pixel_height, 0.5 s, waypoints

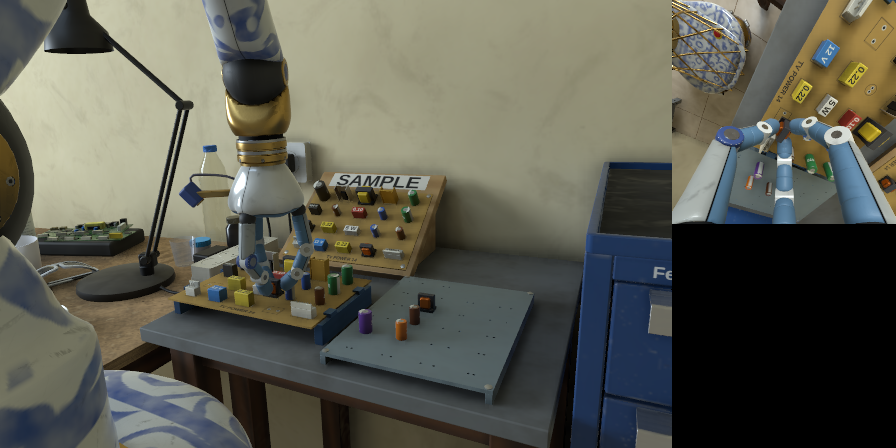R -91 221 605, 0 100 1, 48 0 88, 14, tips 0 -14 147, 13 8 146, -13 8 147. Base. Camera 277, -1 24 97, 100 5 0

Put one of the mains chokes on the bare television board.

R271283049500500500486t500509496i490493494m510490494 B500500500
